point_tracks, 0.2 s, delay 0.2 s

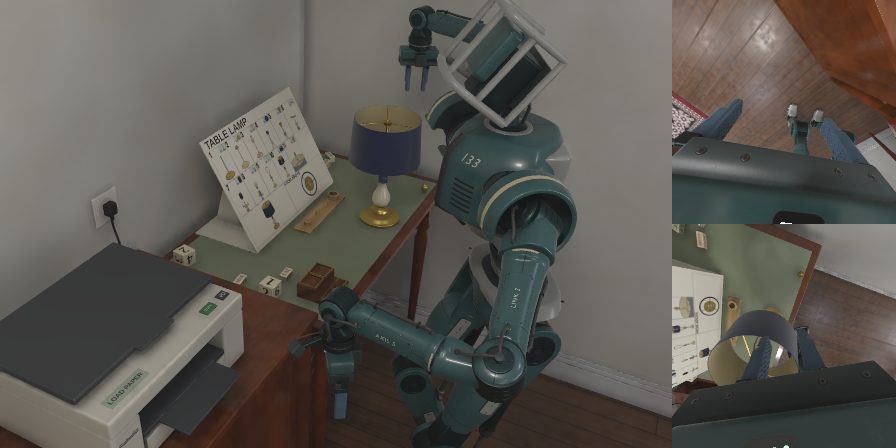R 241 -418 2088, -4 85 53, 100 0 8, 37. L -1 328 1361, -4 85 53, -13 -53 84, 110. Base. Camera 1885, 4 -84 -54
0: (418.3, 46.9, 2.025)
1: (404.9, 85.6, 2.086)
2: (423.4, 85.8, 2.091)
10: (336.9, 342.7, 1.298)
11: (330.4, 365.3, 1.416)
12: (339.2, 413.4, 1.307)
base: (0.000, 0.000, 0.000)

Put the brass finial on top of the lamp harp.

0: (428.0, 76.7, 2.118)
1: (415.2, 113.1, 2.178)
2: (432.5, 112.5, 2.187)
10: (336.9, 342.7, 1.298)
11: (330.4, 365.3, 1.416)
12: (339.2, 413.3, 1.307)
